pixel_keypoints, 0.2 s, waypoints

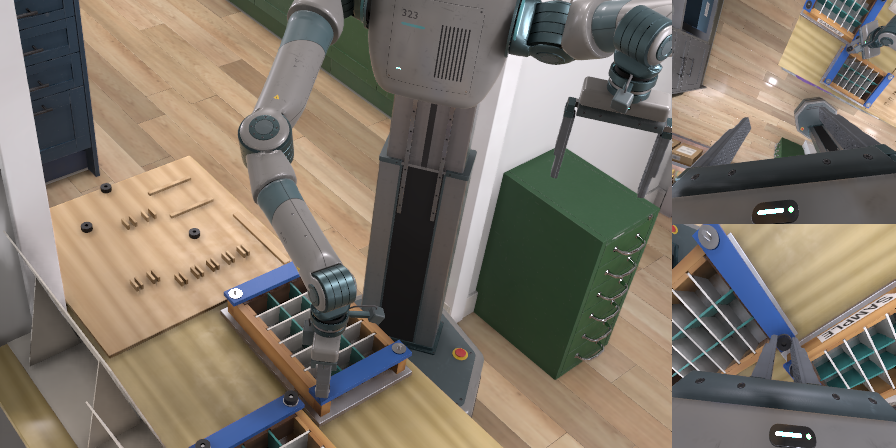R -25 308 1750, -7 76 65, -9 64 -76, 25. L 426 -74 1474, -7 76 65, -96 -24 17, 128. Base. Camera 2320, 7 -76 -65

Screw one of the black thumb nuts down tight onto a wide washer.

R490674500496734494477741507 L780338500715415500806446500 B500499500
